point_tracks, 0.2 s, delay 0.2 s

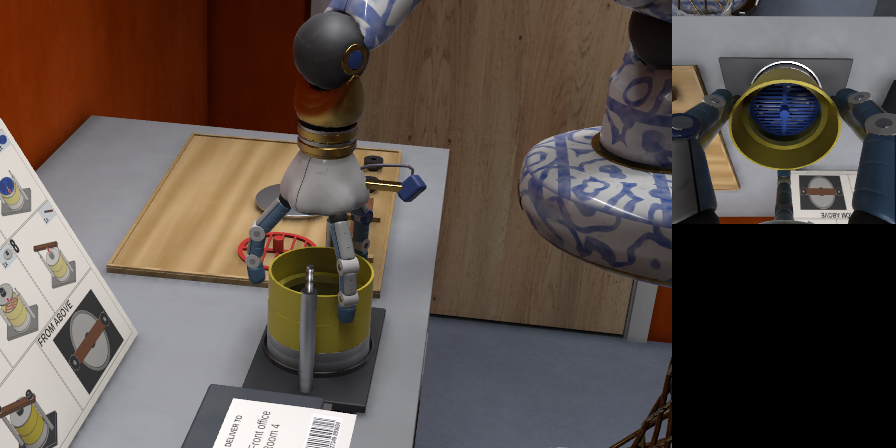R -16 58 1166, -5 90 43, -61 32 -72, 121, tips 0 -69 147, 60 34 147, -59 34 147. Base. Camera 1459, 5 -90 -44
0: (324.5, 174.0, 1.114)
1: (359.0, 254.8, 1.217)
2: (276.8, 301.6, 1.115)
3: (0.000, -0.069, 0.147)
4: (0.060, 0.034, 0.147)
5: (-0.059, 0.034, 0.147)
base: (0.000, 0.000, 0.000)

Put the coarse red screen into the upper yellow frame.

0: (324.8, 164.2, 1.109)
1: (359.6, 246.2, 1.212)
2: (276.6, 292.5, 1.110)
3: (0.000, -0.067, 0.147)
4: (0.059, 0.034, 0.147)
base: (0.000, 0.000, 0.001)
